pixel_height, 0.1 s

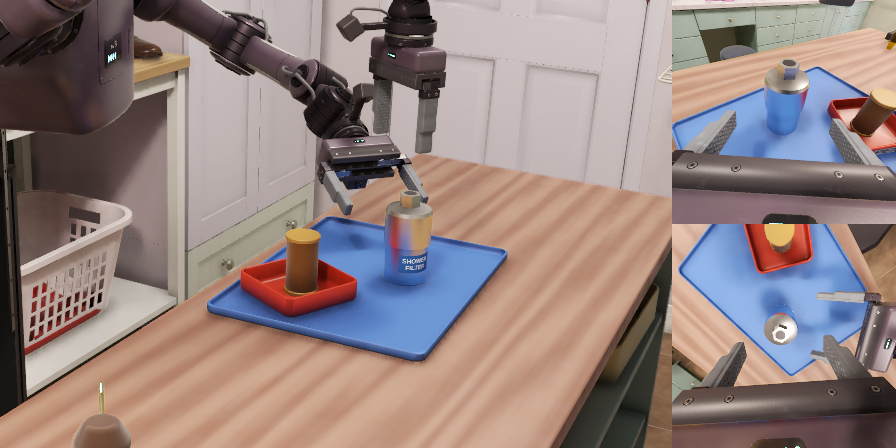R 106 379 1399, 0 100 0, -51 0 86, 90. L 93 498 1470, 39 39 -84, -91 -1 -42, 110. Base. Camera 591, 2 34 94, 100 -5 0

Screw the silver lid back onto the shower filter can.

R401133212 L380185112500500500500 B500500500
